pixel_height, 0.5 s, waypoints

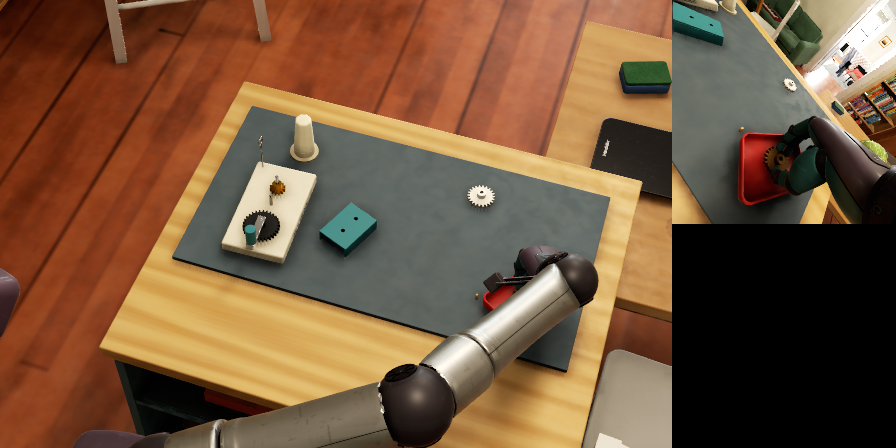R 310 1519 1008, 0 100 0, -6 0 100, 25, tips 15 27 124, 23 67 125, 7 66 125, -10 40 61, -22 40 55. Base. Camera 1555, 0 80 60, 100 0 0

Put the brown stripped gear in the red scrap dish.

R526278065500502500495t500506499i500499500m500497499r500500504l501499504 B500500500
